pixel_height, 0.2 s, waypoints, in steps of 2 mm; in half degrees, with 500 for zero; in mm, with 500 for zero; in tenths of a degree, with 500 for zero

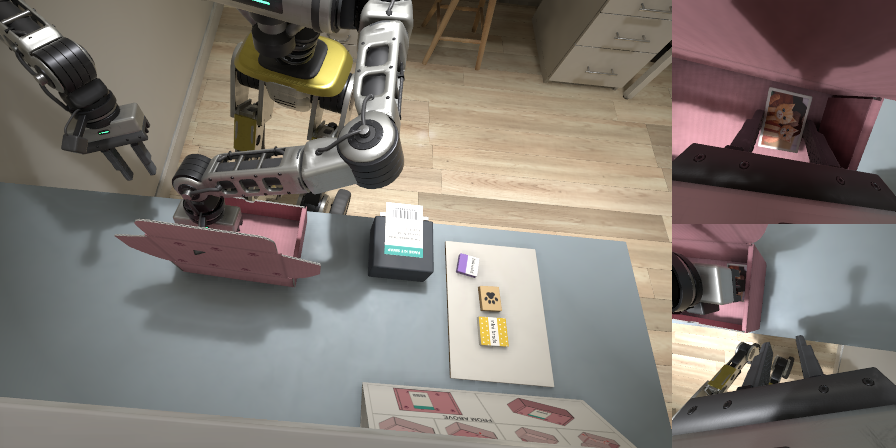R -338 631 374, 16 95 -26, -97 9 -24, 33. L -205 747 261, -3 97 -24, -99 0 13, 55. Base. Camera 1586, 5 92 39, 100 -5 0

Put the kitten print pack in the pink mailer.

R138169477500501500500 L216247420500500500509 B500500500
